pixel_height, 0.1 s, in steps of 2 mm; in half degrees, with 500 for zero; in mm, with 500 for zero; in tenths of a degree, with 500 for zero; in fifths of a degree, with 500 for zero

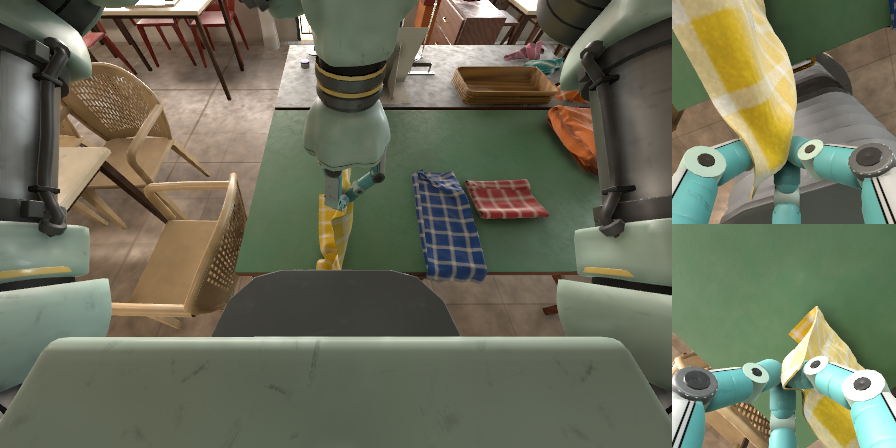R 10 264 489, 0 98 21, 23 20 -95, 0, tips 0 -9 143, 6 4 143, -7 3 143. L 11 263 212, 0 100 0, 99 1 14, 0, tips 0 8 143, 5 -3 142, -6 -1 142. Base. Head 0 58. Camera 1389, 0 85 53, 100 0 0

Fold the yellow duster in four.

R352107548500493498527t500523484i471483473m529484473 L359206549500500500527t500478485i473516475m527513477 B500500500 E499499
